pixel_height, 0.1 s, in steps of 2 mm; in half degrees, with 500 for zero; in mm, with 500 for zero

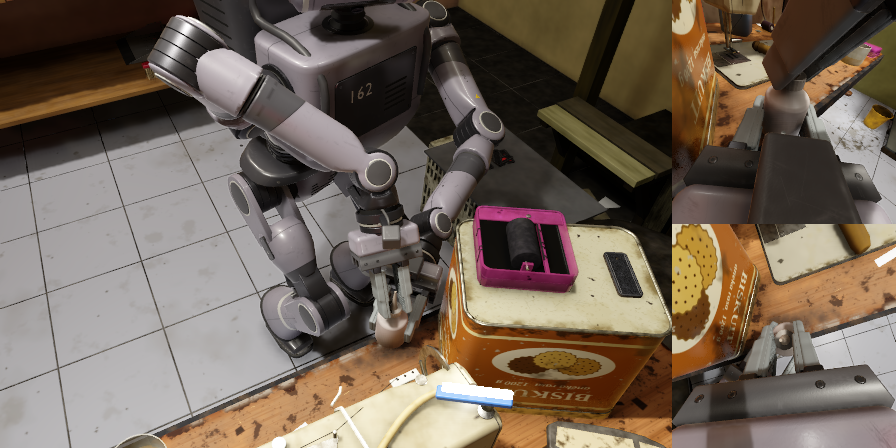R 84 671 499, 17 84 -51, -95 1 -31, 24. L 84 729 502, -39 15 -91, -92 0 39, 47. Camera 1530, 0 71 71, 100 1 0

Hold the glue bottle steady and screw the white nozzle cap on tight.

R392306428501541500493 L391326400500500500492
